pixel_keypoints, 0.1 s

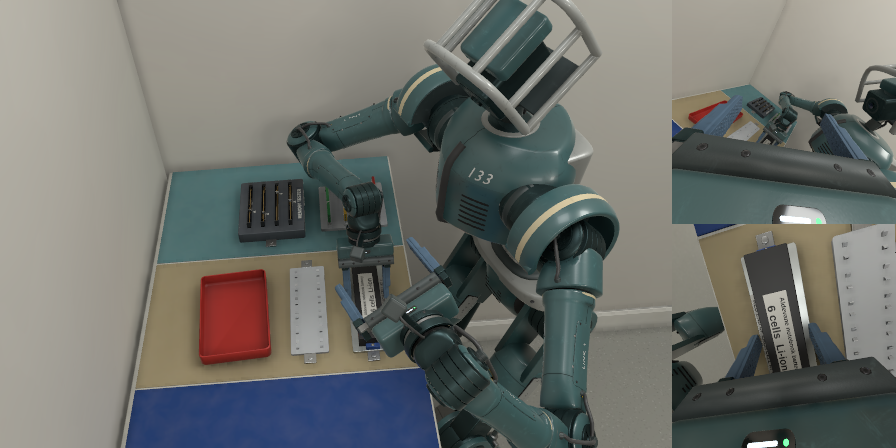R 65 141 1446, 7 91 42, -100 8 -1, 66. L 60 65 987, -41 -56 72, 84 -55 4, 110. Base. Camera 1996, -5 -72 -69

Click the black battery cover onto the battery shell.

R527521499551595499509601500 L583653500 B500500500
